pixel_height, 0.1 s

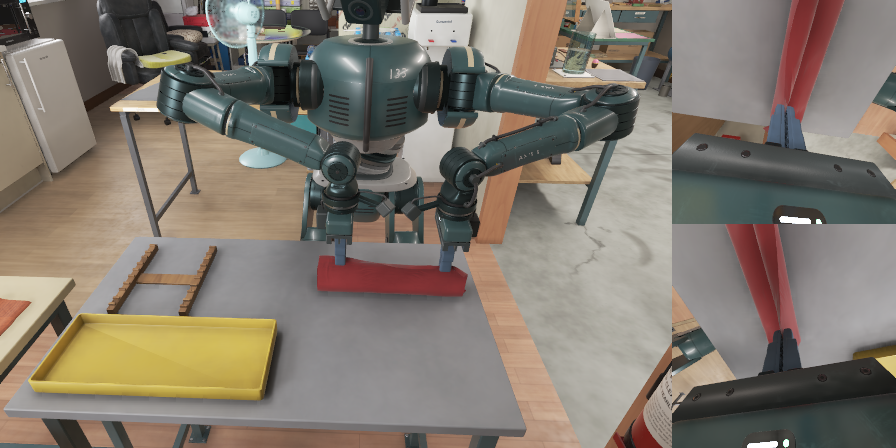R 11 518 672, 0 100 1, -7 1 -100, 2. L 218 520 655, 1 100 2, 7 -2 100, 2. Base. Camera 595, 0 55 84, 100 0 0

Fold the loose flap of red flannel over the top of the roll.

R340257057500500500498 L441263057500500500498 B500500500
